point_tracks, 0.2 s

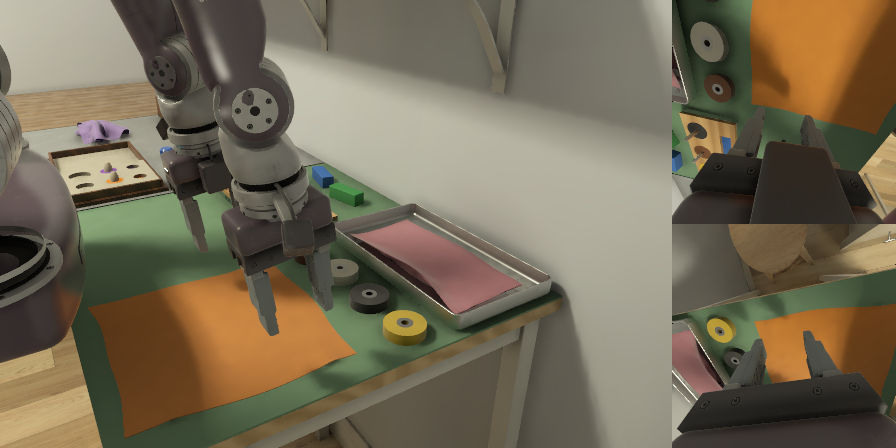R -42 87 574, 13 86 49, -86 34 -38, 53. L -152 11 737, 11 87 48, -86 33 -39, 53. Base. Camera 398, -1 -90 -43
0: (274.1, 205.1, 0.515)
1: (325.1, 292.4, 0.588)
2: (263.0, 320.1, 0.560)
10: (200.9, 148.0, 0.679)
11: (195.6, 240.8, 0.722)
12: (246.7, 222.5, 0.751)
base: (0.000, 0.000, 0.000)

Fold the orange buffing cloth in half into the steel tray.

0: (249.1, 243.0, 0.516)
1: (293.4, 332.6, 0.585)
2: (228.1, 356.8, 0.554)
10: (181.1, 175.1, 0.679)
11: (167.2, 266.8, 0.716)
12: (220.7, 252.1, 0.748)
